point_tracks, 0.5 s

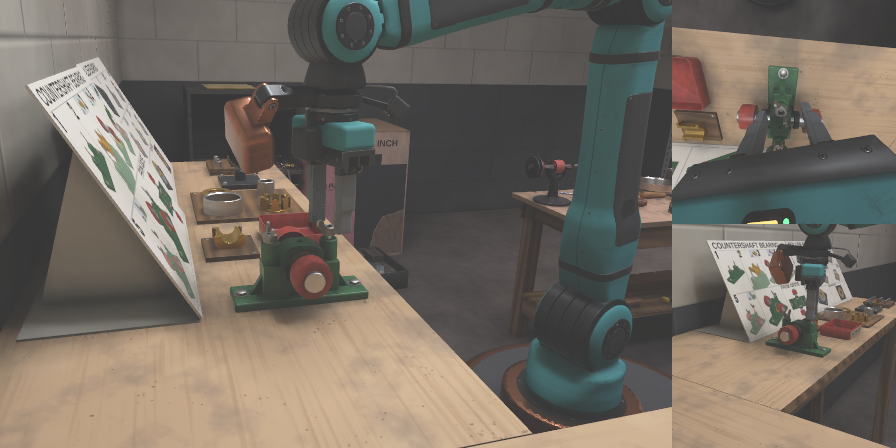R -8 -8 699, -3 95 30, 57 26 -78, 46. Camera 310, 3 -95 -30
0: (330.9, 118.9, 0.663)
1: (314.1, 210.2, 0.725)
2: (344.2, 223.8, 0.673)

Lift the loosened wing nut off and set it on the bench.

0: (330.5, 124.4, 0.669)
1: (313.8, 214.4, 0.731)
2: (343.6, 228.2, 0.679)
